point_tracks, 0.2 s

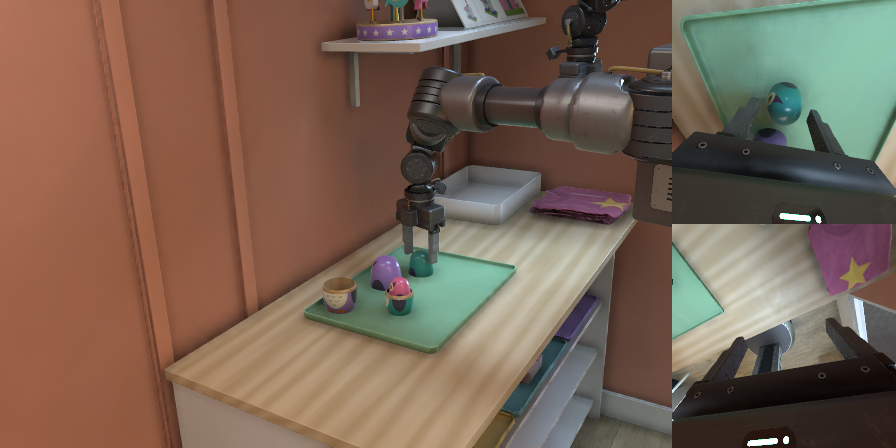R 568 -262 1568, 5 94 34, 73 -26 63, 110. L 192 66 1514, 5 94 34, 60 24 -76, 68. Camera 633, -5 -94 -34
0: (579.9, 59.8, 1.527)
1: (562.0, 116.4, 1.527)
2: (590.0, 107.6, 1.608)
10: (419.1, 202.1, 1.473)
11: (433.6, 257.6, 1.480)
12: (406.3, 247.0, 1.547)

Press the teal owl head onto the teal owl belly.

0: (579.8, 59.8, 1.527)
1: (561.9, 116.4, 1.527)
2: (589.9, 107.6, 1.608)
10: (419.5, 210.4, 1.479)
11: (433.9, 265.7, 1.486)
12: (406.7, 254.7, 1.553)
